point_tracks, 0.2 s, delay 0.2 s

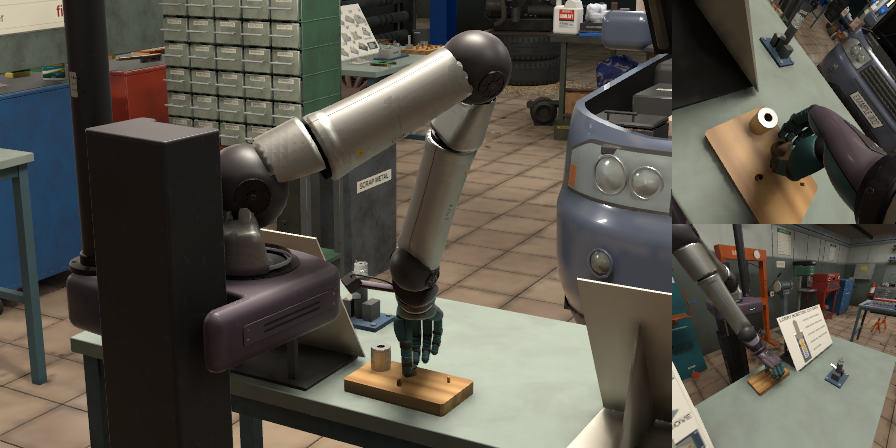R 122 233 1877, 1 96 27, 12 -27 96, 34, tips 15 21 124, 21 69 126, 4 71 125, -13 71 122, -28 75 110. Base. Camera 1619, -2 -96 -27
0: (407.7, 293.9, 1.845)
1: (406.4, 367.6, 1.852)
2: (408.2, 355.0, 1.903)
3: (0.015, 0.021, 0.124)
4: (0.021, 0.069, 0.126)
5: (0.004, 0.071, 0.125)
6: (-0.013, 0.071, 0.122)
7: (-0.028, 0.075, 0.110)
base: (0.000, 0.000, 0.000)

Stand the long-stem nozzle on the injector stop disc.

0: (407.5, 295.4, 1.845)
1: (406.5, 367.4, 1.859)
2: (407.9, 358.1, 1.897)
3: (0.015, 0.027, 0.124)
4: (0.021, 0.059, 0.126)
5: (0.004, 0.062, 0.125)
6: (-0.013, 0.061, 0.122)
7: (-0.027, 0.068, 0.110)
